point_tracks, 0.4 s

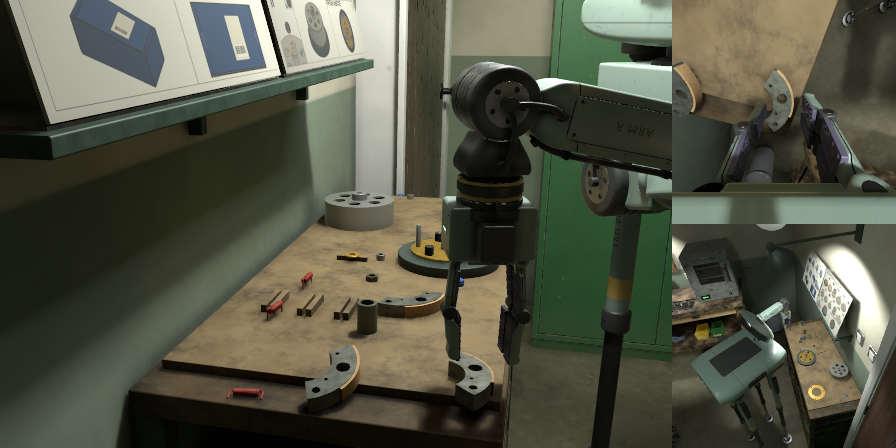R 150 120 752, 0 96 28, 100 -1 2, 44. Camera 1244, -1 -96 -27
0: (486.7, 227.3, 0.719)
1: (449.4, 339.2, 0.752)
2: (511.4, 338.3, 0.753)

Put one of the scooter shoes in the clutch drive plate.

0: (484.7, 228.9, 0.720)
1: (447.8, 340.9, 0.752)
2: (509.8, 340.0, 0.753)
